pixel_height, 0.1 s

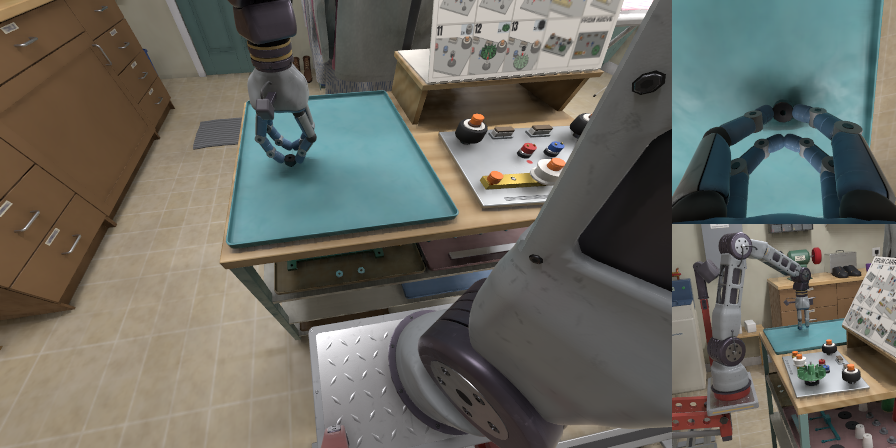R -91 281 381, 1 100 -1, -100 1 4, 19, tips 19 -18 146, 18 17 146, -18 6 142, -18 -6 142. Base. Camera 317, 0 81 58, 100 0 0

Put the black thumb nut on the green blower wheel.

R304145046500498500485t500514495i500480492m500493496r500507497 B500500500
